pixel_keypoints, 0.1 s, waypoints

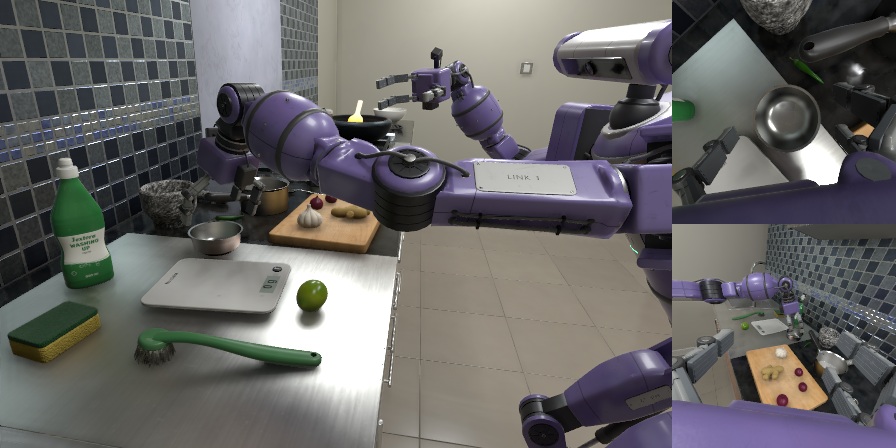R 159 -315 1068, -69 40 -60, -71 -23 66, 128. L -247 -21 885, -34 75 56, 62 -27 74, 128. Camera 382, 1 -93 -36

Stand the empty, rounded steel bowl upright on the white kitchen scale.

R590294500 L390433516406488515348518517
